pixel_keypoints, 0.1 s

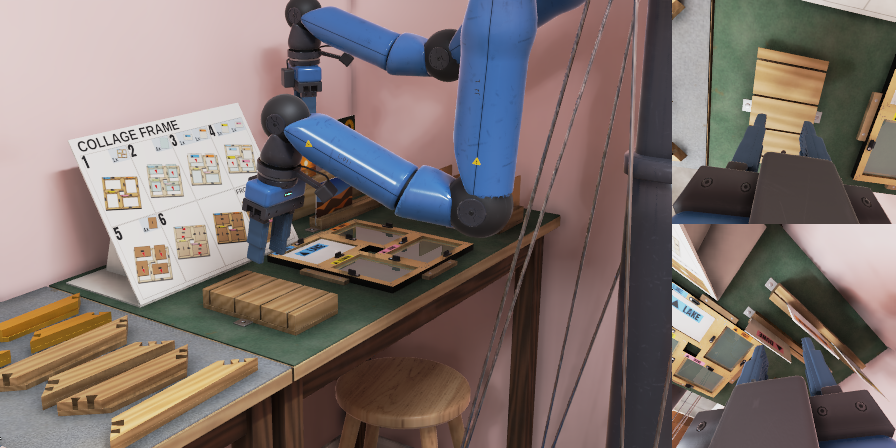R -64 -211 2023, 0 94 34, -27 -32 91, 44. L -111 41 1570, -16 90 41, 60 -24 76, 44. Base. Camera 614, -1 -95 -30

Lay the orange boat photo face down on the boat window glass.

R469255515478344517461336512 L440435500 B500500500
